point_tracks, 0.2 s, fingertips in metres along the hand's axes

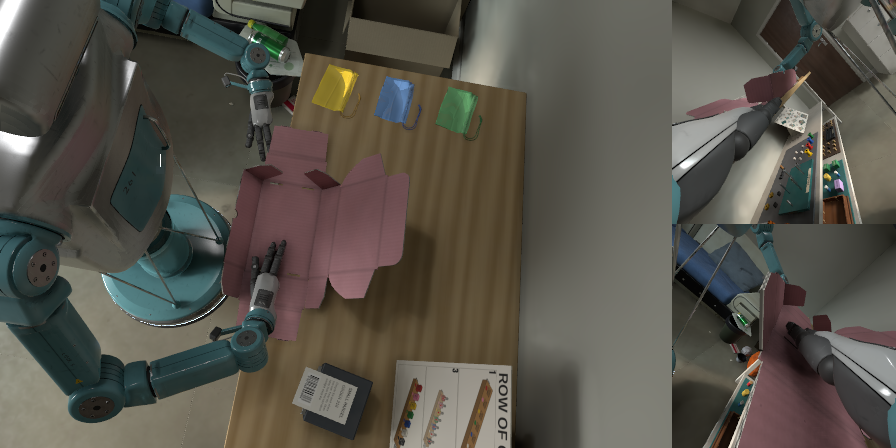R -159 147 1163, 1 0 100, 24 -97 0, 30, tips 55 104 74, 27 144 97, 5 154 101. L -192 -211 1305, 4 74 67, -23 -65 73, 29, tips 56 -104 74, 27 -144 96, 5 -153 102. Base. Camera 1919, 8 -30 -95
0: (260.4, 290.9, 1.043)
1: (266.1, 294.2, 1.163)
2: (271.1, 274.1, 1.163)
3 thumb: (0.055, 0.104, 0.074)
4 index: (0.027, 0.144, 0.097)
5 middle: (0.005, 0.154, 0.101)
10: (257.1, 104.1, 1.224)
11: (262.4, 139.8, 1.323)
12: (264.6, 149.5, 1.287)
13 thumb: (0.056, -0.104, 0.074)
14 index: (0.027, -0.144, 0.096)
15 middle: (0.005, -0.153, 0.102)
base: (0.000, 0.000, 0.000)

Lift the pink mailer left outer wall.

0: (260.9, 290.7, 1.054)
1: (265.6, 294.4, 1.172)
2: (269.2, 280.5, 1.175)
3 thumb: (0.056, 0.104, 0.075)
4 index: (0.025, 0.140, 0.100)
5 middle: (0.006, 0.126, 0.123)
10: (260.5, 101.5, 1.198)
11: (265.6, 138.1, 1.296)
12: (267.8, 148.0, 1.260)
13 thumb: (0.056, -0.105, 0.074)
15 middle: (0.004, -0.153, 0.102)
